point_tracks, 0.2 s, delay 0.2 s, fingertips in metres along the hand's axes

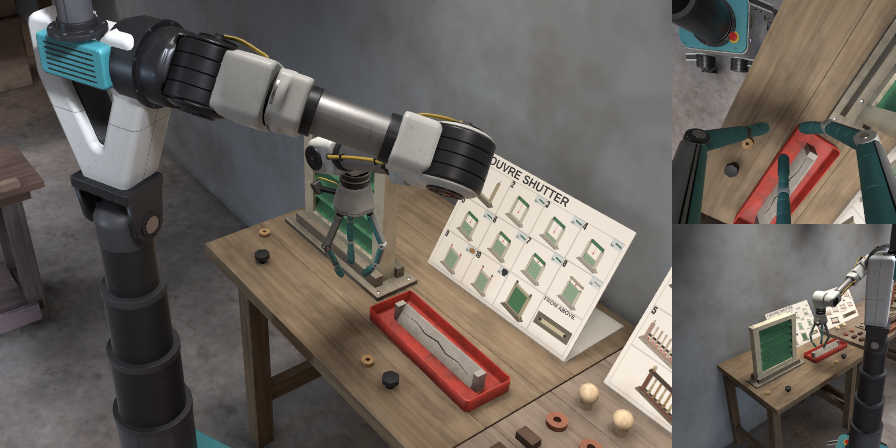R 34 88 1734, -1 83 56, 82 -31 48, 43, tips 0 -28 200, 24 14 200, -25 14 200. Base. Camera 1206, 0 -83 -56
0: (352.9, 217.2, 1.667)
1: (338.9, 271.3, 1.718)
2: (363.9, 260.9, 1.749)
3 thumb: (0.000, -0.028, 0.200)
4 index: (0.024, 0.014, 0.200)
5 middle: (-0.025, 0.014, 0.200)
base: (0.000, 0.000, 0.000)

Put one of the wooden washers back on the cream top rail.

0: (364.5, 274.7, 1.640)
1: (350.0, 327.7, 1.692)
2: (375.2, 316.2, 1.723)
4 index: (0.024, 0.015, 0.200)
